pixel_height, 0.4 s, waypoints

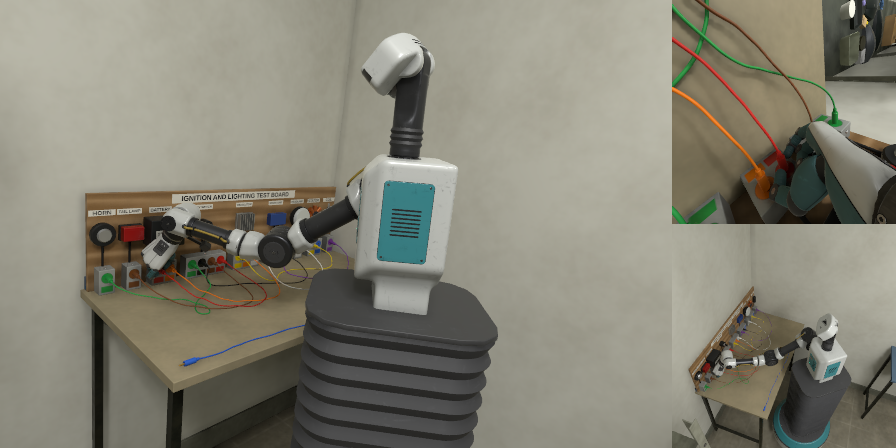R -491 508 1274, -25 71 66, -48 50 -72, 10, tips 19 29 107, 18 63 108, 6 45 63, -10 43 56, -22 41 51. Base. Camera 555, 3 22 97, 99 -12 0

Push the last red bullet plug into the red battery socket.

R162273044497516495498t499501500i500500500m500498509r500498508l501498506 B500500500
